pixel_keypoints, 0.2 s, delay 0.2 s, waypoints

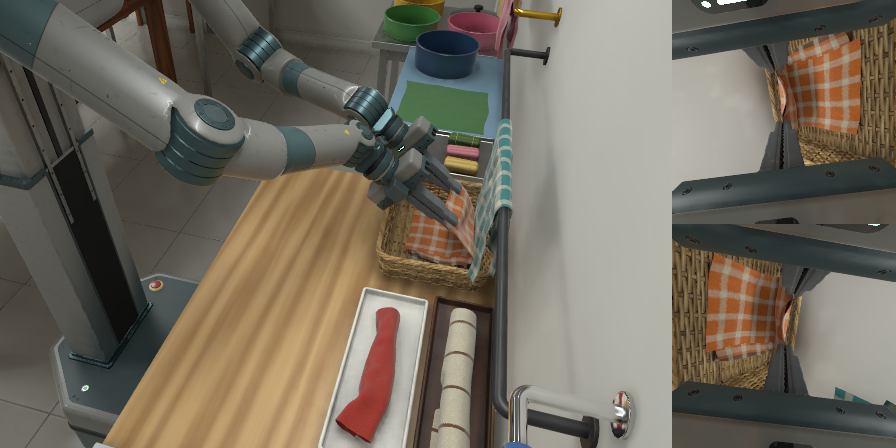R 230 -7 1049, 78 55 30, 60 -49 -64, 2. L 256 -76 1125, 75 62 22, -60 49 63, 2. Base. Camera 1616, 3 -74 -67

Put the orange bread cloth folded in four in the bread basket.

R550456522586511524592506528 L559406520592464522598459527 B500499500
